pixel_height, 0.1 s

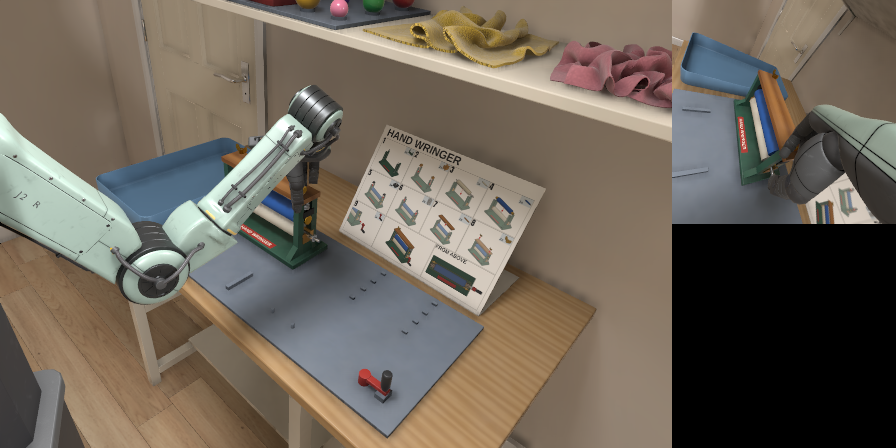R -52 502 833, 0 100 1, -14 -1 99, 19, tips 20 28 149, 20 78 149, 8 52 89, -14 48 80. Base. Camera 713, 3 56 83, 100 -6 0

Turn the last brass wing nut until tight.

R294196210499499500501t500501500i500501501m500499499r500500500 B500500500
